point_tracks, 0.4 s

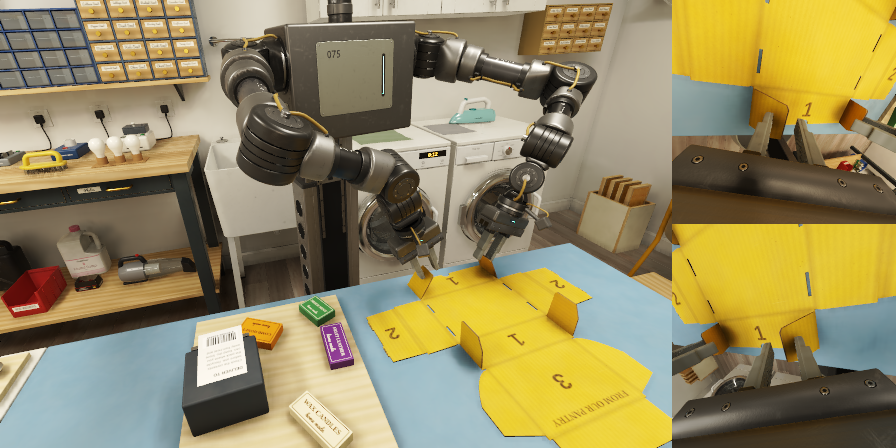R 217 107 827, 42 74 53, -85 53 -6, 30. L 370 78 870, -34 89 32, -89 -19 -42, 30. Base. Camera 1304, -5 -89 -45
0: (410.9, 231.2, 0.764)
1: (435.0, 262.3, 0.828)
2: (417.6, 273.5, 0.825)
10: (507.0, 211.2, 0.832)
11: (475.9, 252.8, 0.859)
12: (490.1, 255.8, 0.880)
base: (0.000, 0.000, 0.000)

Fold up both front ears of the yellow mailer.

0: (409.7, 247.3, 0.781)
1: (440.5, 269.4, 0.843)
2: (425.0, 282.8, 0.845)
10: (504.6, 226.0, 0.850)
11: (469.1, 262.6, 0.865)
12: (481.3, 268.6, 0.889)
